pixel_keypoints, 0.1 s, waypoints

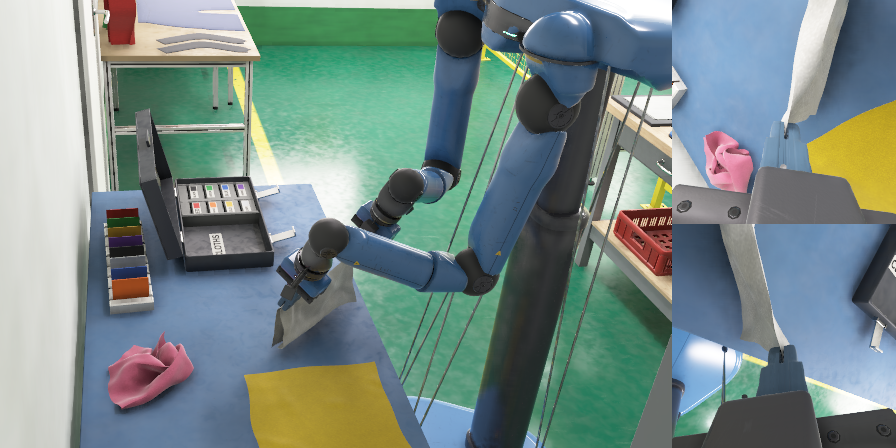R 43 63 1817, -48 65 59, -71 -68 18, 2. L -100 159 1627, -39 60 70, 71 68 -19, 2. Base. Camera 1102, 8 -86 -50

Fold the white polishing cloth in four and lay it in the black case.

R542494504520551503511538504 L469569506452625505443610505 B500500500
